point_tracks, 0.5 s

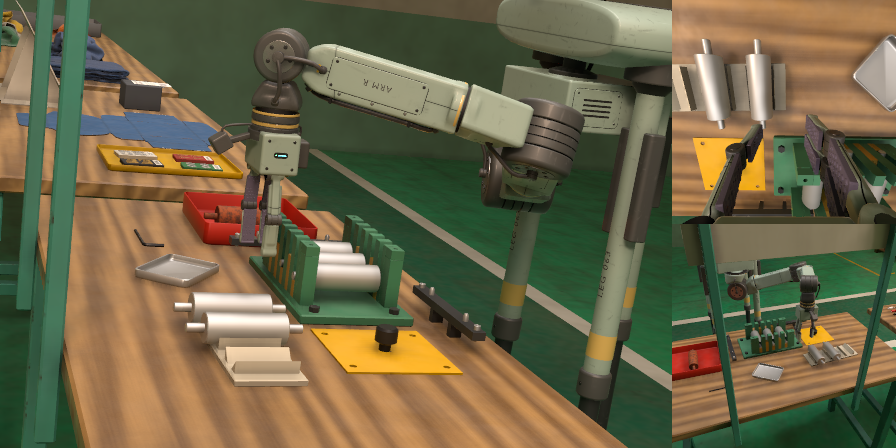R -99 18 1513, -12 97 23, -32 -25 91, 53. Base. Camera 474, 13 -97 -22
0: (271.3, 148.7, 1.486)
1: (269.2, 243.3, 1.479)
2: (255.2, 229.0, 1.547)
base: (0.000, 0.000, 0.000)

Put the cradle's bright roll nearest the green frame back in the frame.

0: (243.0, 183.0, 1.444)
1: (239.9, 280.5, 1.436)
2: (226.3, 264.4, 1.503)
